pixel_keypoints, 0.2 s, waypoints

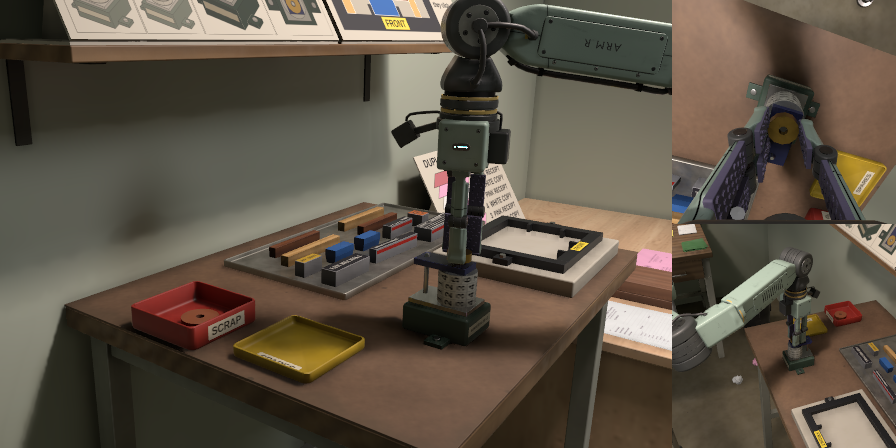R 146 23 790, -1 96 27, -32 25 -91, 27. Camera 348, 1 -96 -27

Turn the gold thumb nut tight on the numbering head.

R629376500627525481617529519
